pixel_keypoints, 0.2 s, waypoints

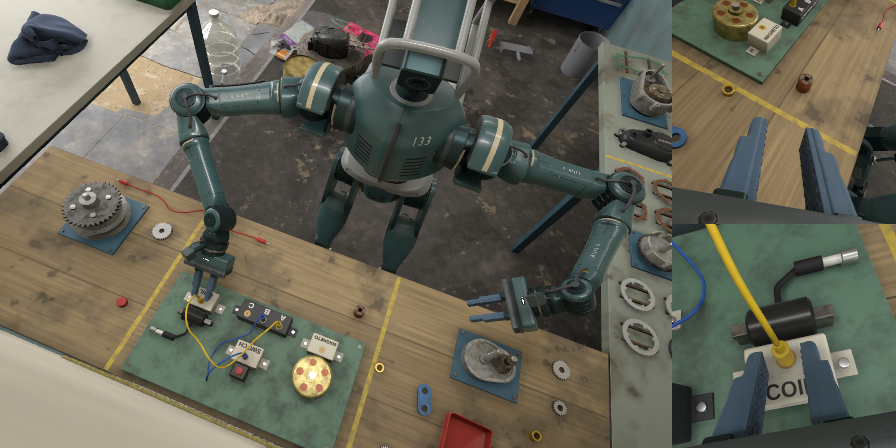R -347 179 981, -31 92 25, -94 -34 10, 26. L 318 200 875, -87 24 42, 1 -86 50, 26. Base. Camera 1039, 10 -50 -86

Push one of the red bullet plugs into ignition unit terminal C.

R377526486375594486359585486 L692616501 B500500500
